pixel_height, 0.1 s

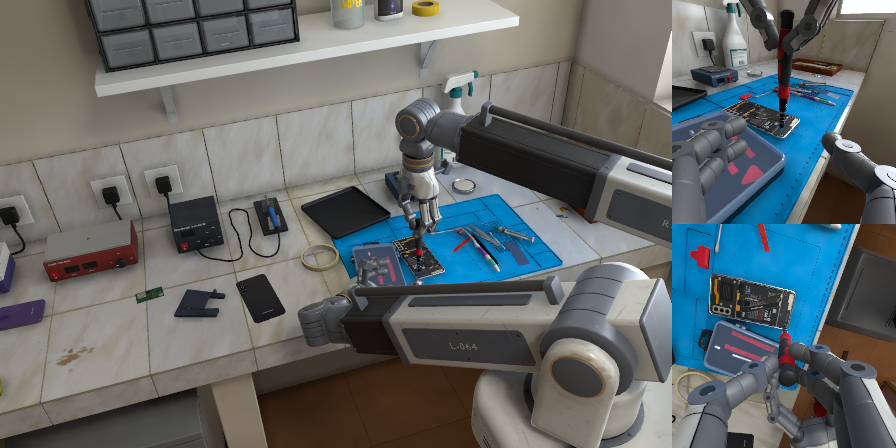R 119 749 1006, 1 100 0, 57 0 -82, 6, tips 0 -13 145, 12 12 146, -12 10 147. L 76 831 950, 65 22 73, 75 0 -66, 69, tips 0 44 145, 12 -42 147, -12 -43 147. Camera 896, -4 59 81, 100 7 0

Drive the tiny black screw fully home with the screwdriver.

R417226146500500500494t500508497i500492497m500496498 L398275065500500500501t500500500i500500500m500500500
